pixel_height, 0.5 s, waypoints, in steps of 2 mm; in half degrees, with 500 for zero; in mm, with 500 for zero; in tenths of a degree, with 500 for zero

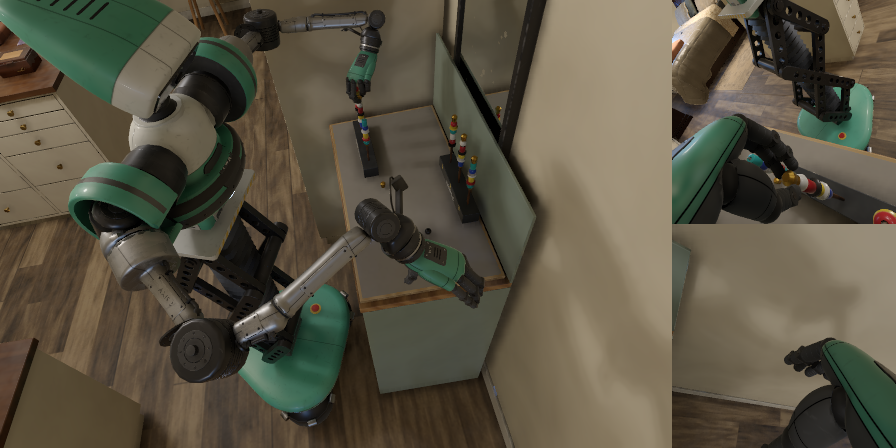R 92 708 391, 0 100 0, 97 0 -23, 96, tips 15 -12 123, 21 106 124, 4 106 125, -13 107 122, -28 104 102. L -46 819 1139, -1 100 0, 56 1 83, 13, tips 15 -32 125, 24 -60 125, 6 -60 126, -10 -42 56, -22 -42 51. Base. Camera 1865, -11 78 61, 99 14 0

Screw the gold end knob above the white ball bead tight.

R440282579500500500500 L357095523500378501506t500503500i500498500m500497499r500501504l500501503 B500500500
